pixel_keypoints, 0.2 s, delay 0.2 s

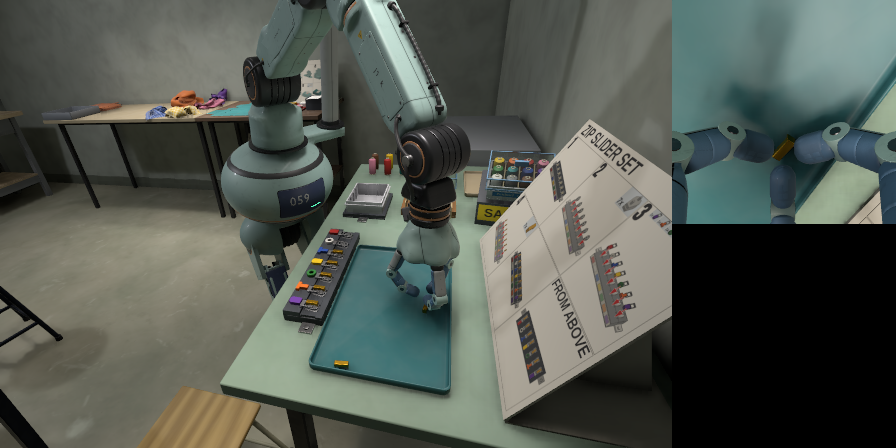R 152 124 602, 8 88 47, 93 10 -34, 17, tips 0 -16 133, 14 9 132, -15 8 133. Base. Camera 433, -8 -87 -48

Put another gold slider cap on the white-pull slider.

R592522481581606491597619475t500499500i500500500m500500500 B500500500
